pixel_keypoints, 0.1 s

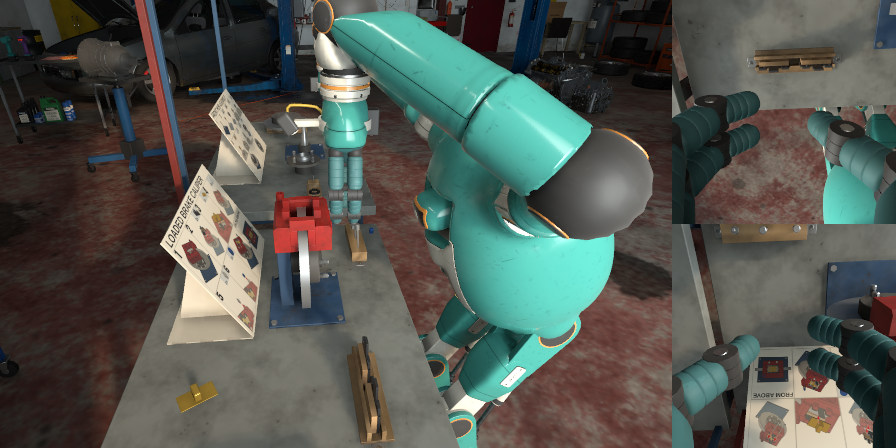R -15 -236 1049, 1 87 49, 11 49 -87, 30, tips 0 -24 146, 12 22 146, -12 22 146. L 12 -25 568, 1 87 49, 0 -49 87, 29, tips 0 24 146, 12 -23 146, -12 -23 146. Base. Camera 686, -1 -87 -49

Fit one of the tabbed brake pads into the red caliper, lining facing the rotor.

R493288500492355503494366497t500500500i500500500m500500500 L518377586520480577514507578t500500500i500500500m500500500
